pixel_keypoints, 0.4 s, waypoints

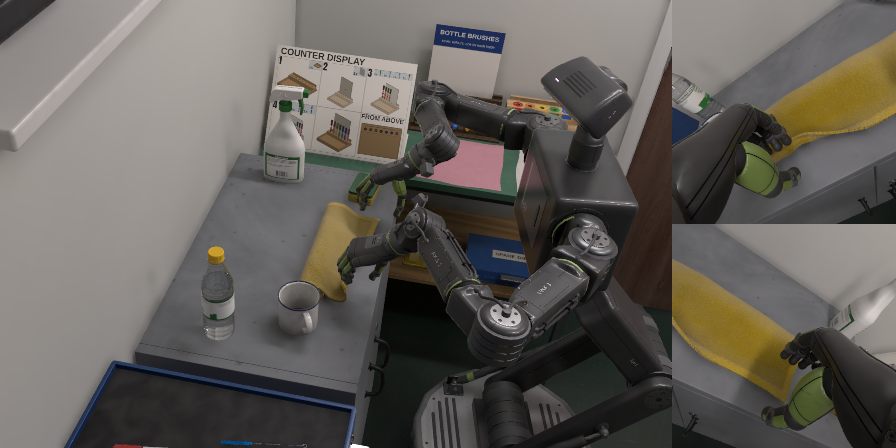R 105 -37 1831, -15 84 52, -97 -23 8, 66, tips 15 6 124, 21 87 125, 4 87 126, -12 88 122, -27 89 109. L 57 106 1663, -9 69 72, 97 22 -8, 30, tips 15 -24 124, 21 -69 125, 4 -70 125, -13 -70 122, -27 -72 109. Camera 1171, 6 -78 -62

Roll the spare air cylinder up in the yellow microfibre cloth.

R533413474541485477508474475t500500500i500500500m500500500r500500500l500500500 L547510438553572441533567442t500500500i500500500m500500499r500500500l500500500
